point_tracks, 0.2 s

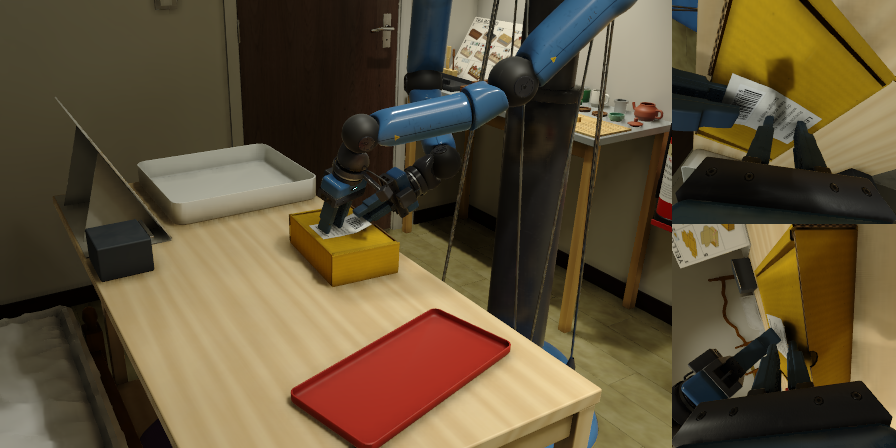R 56 -17 1473, -82 54 -18, 38 76 52, 14. L -10 -2 1443, -26 77 58, -65 31 -70, 30. Base. Camera 663, 0 -92 -40
0: (405.9, 185.7, 1.495)
1: (358.3, 208.8, 1.464)
2: (364.0, 221.0, 1.482)
10: (345.5, 176.1, 1.373)
11: (322.4, 225.8, 1.425)
12: (337.8, 218.5, 1.460)
base: (0.000, 0.000, 0.000)

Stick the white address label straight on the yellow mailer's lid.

0: (409.3, 184.3, 1.497)
1: (361.8, 207.4, 1.466)
2: (367.5, 219.7, 1.484)
10: (345.7, 178.1, 1.375)
11: (322.6, 227.8, 1.427)
12: (338.0, 220.6, 1.462)
base: (0.000, 0.000, 0.001)
